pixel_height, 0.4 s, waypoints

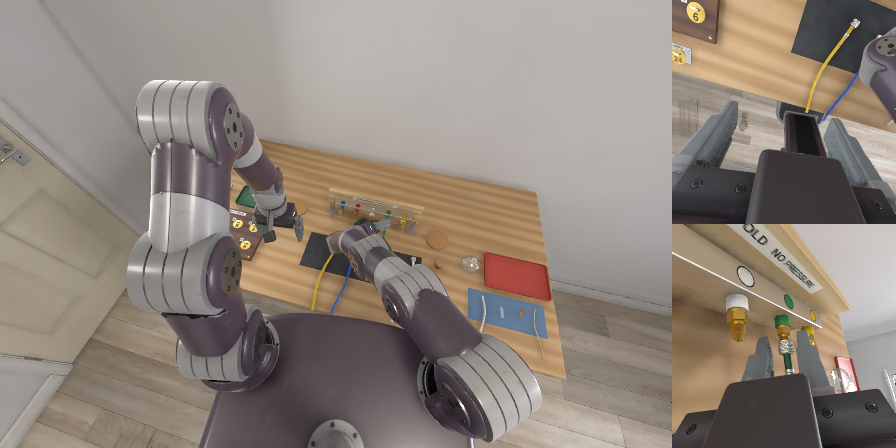R 179 862 553, 77 34 53, 48 -87 -13, 28. L -151 660 394, 0 100 0, 99 0 -15, 94. Camera 942, 0 84 54, 100 0 0

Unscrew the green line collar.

R383223080505500518500 L282232281500500500500
